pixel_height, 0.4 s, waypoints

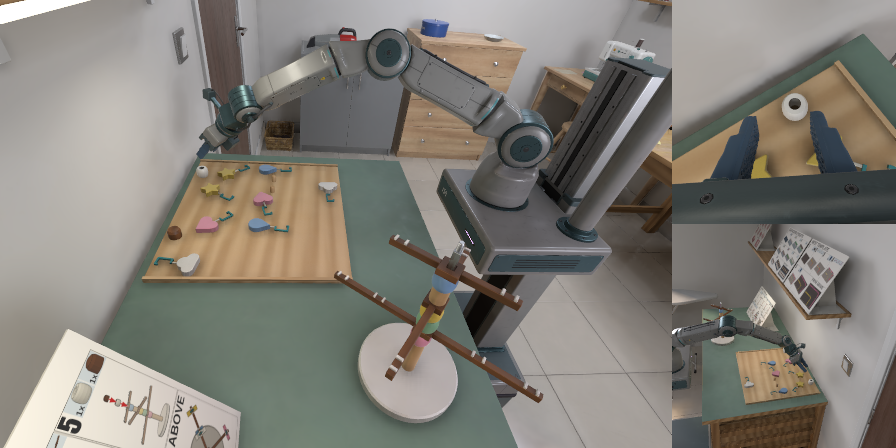R -331 481 870, -61 75 27, 41 0 91, 42. Base. Camera 597, 5 64 77, 100 -8 0

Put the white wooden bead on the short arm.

R204162059500499501500 B500500500
